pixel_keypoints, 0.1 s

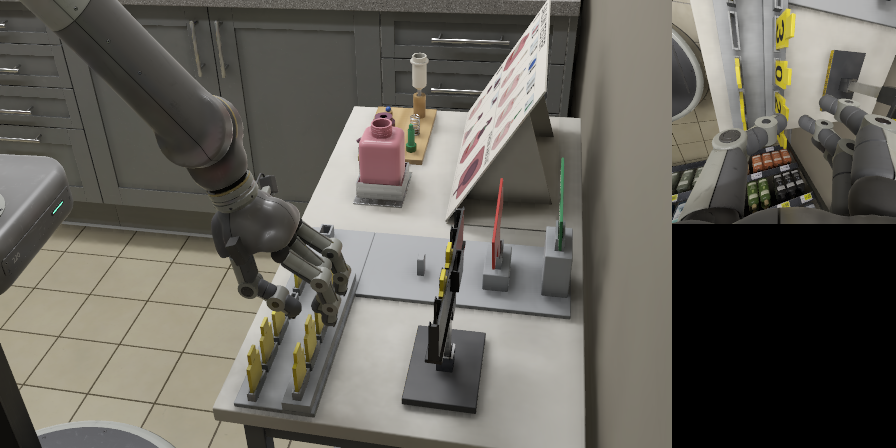R -55 107 1105, 39 78 49, 90 -19 -40, 15, tips 0 -8 174, 30 54 178, 0 31 178, -30 54 178. Base. Camera 835, -6 -82 -57

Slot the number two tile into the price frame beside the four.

R422522506447628506472621504t500500500i500501500m500500500r500500500 B500500500
